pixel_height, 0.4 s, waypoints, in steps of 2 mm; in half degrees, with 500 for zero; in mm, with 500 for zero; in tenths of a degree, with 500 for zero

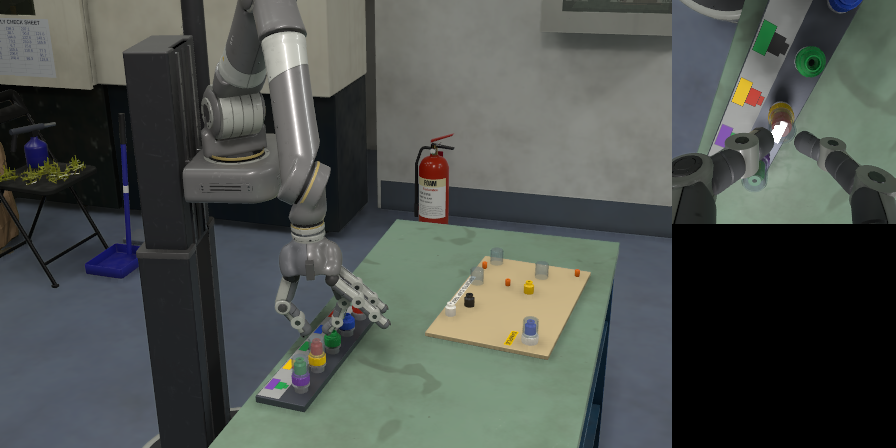R -61 789 1481, 4 100 0, 100 -4 1, 18, tips 0 -21 175, 30 124 158, 0 20 177, -30 124 158. Base. Camera 1718, -1 37 93, 100 3 0

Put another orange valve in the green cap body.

R316321468500500500506t500498500i500500500m500503501r500500500 B500500500
